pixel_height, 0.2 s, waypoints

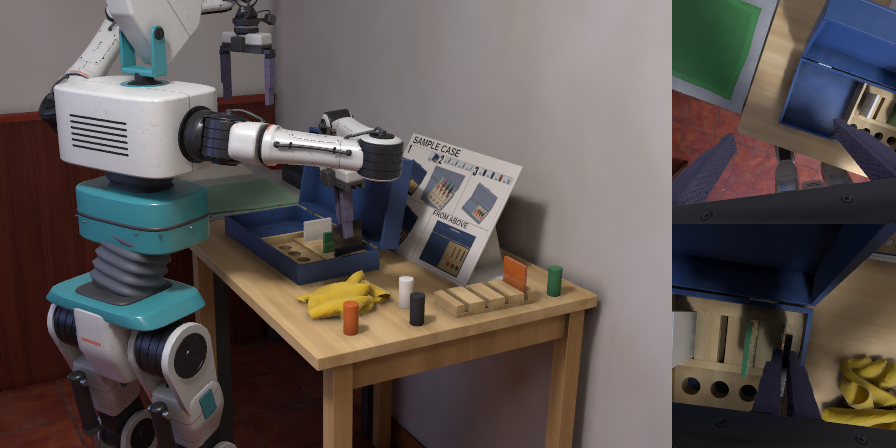R 25 646 1950, 8 100 4, 49 0 -87, 7. L -227 386 2270, 0 100 0, 83 0 -56, 128. Base. Camera 744, 0 31 95, 100 0 0

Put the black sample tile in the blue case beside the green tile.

R344232093501502500493 L247097357 B500500500
